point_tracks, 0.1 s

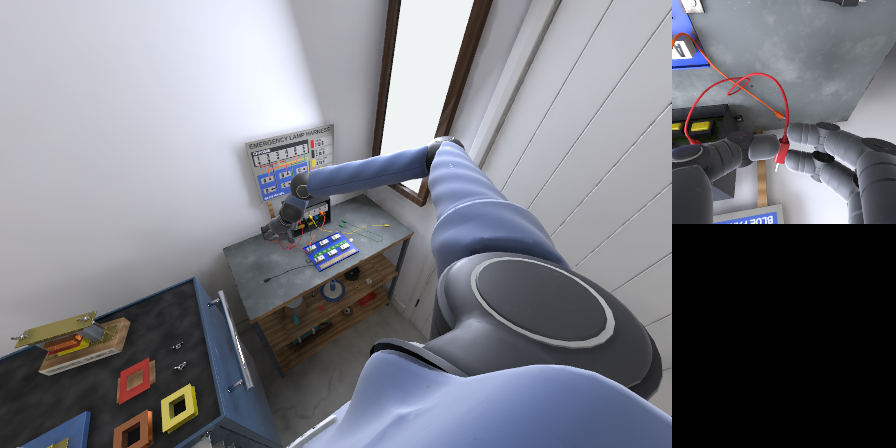R -255 42 978, -42 33 85, -85 20 -49, 5, tips 0 -16 158, 15 12 160, -15 12 160. Base. Head -41 41. Camera 1642, 0 -75 -67
0: (282.4, 223.6, 0.876)
1: (279.3, 232.0, 0.984)
2: (273.6, 233.3, 0.971)
3: (0.000, -0.016, 0.158)
4: (0.015, 0.012, 0.160)
5: (-0.015, 0.012, 0.160)
base: (0.000, 0.000, 0.000)
head: (-0.718, 0.721)

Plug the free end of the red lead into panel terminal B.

0: (292.7, 224.6, 0.877)
1: (285.9, 230.9, 0.983)
2: (281.4, 230.3, 0.973)
3: (0.000, -0.014, 0.158)
4: (0.015, 0.010, 0.159)
5: (-0.015, 0.010, 0.159)
